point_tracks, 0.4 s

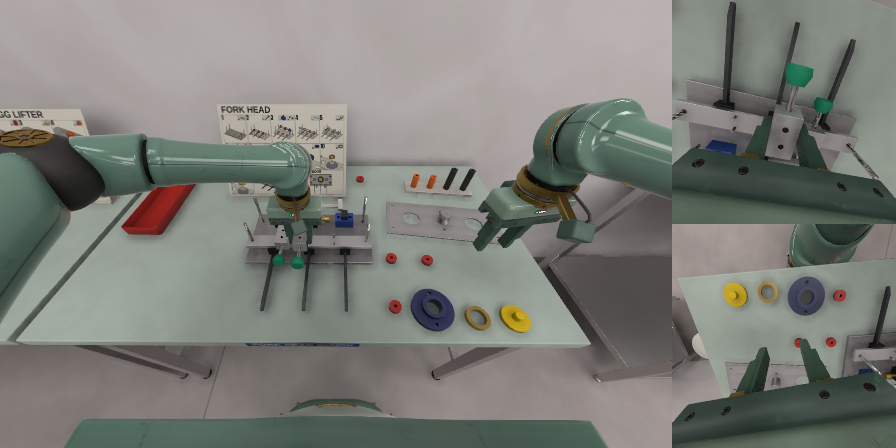R 299 34 427, 0 66 75, -99 11 -10, 43. L -87 35 553, -1 67 74, -100 0 -1, 33. Base. Head 0 49. Camera 554, 0 -66 -75
0: (534.1, 193.1, 0.337)
1: (507.0, 239.1, 0.430)
2: (476.7, 242.9, 0.424)
10: (293.6, 201.0, 0.464)
11: (288.8, 237.2, 0.553)
12: (310.5, 237.2, 0.554)
base: (0.000, 0.000, 0.000)
head: (0.003, 0.851)

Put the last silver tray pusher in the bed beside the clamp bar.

0: (534.2, 193.1, 0.337)
1: (507.0, 239.2, 0.430)
2: (476.7, 242.9, 0.424)
10: (330.2, 195.0, 0.496)
11: (326.5, 229.9, 0.586)
12: (334.2, 230.0, 0.586)
